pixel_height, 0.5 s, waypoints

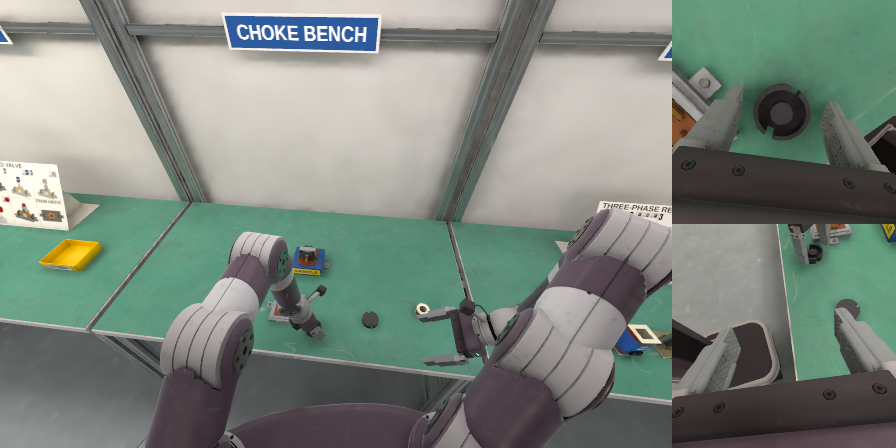R 224 662 285, -78 62 12, 11 -5 99, 94. L -74 861 417, 23 96 16, 56 1 -83, 78. Base. Camera 889, 0 69 72, 100 0 0

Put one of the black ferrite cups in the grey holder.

R426338226 L313324023500500500470 B500500500
